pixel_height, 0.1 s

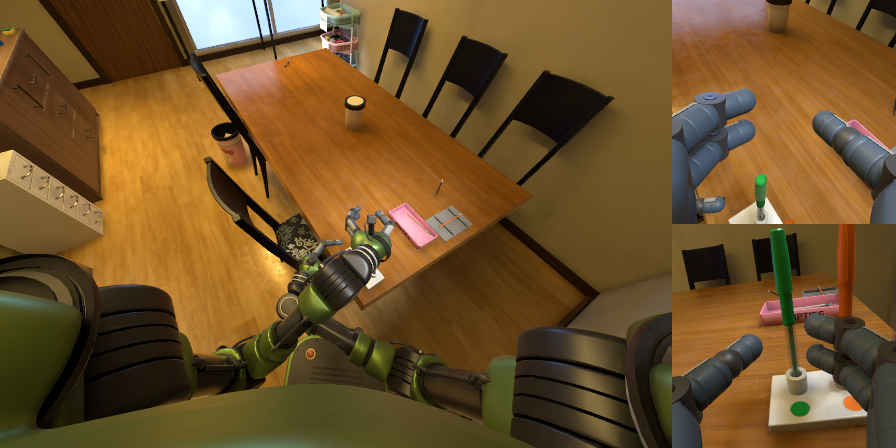R 23 649 324, 83 -2 55, 55 4 -83, 29, tips 0 -23 146, 12 22 147, -12 22 147. L 84 484 343, 5 31 95, 100 0 -5, 38, tips 0 28 146, 12 -27 147, -12 -27 147. Base. Camera 741, 0 84 54, 100 0 0

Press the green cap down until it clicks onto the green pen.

R335249092500500500504t500498500i500502500m500501500 L367212262500500500501t500500500i500500500m500500500 B500500500
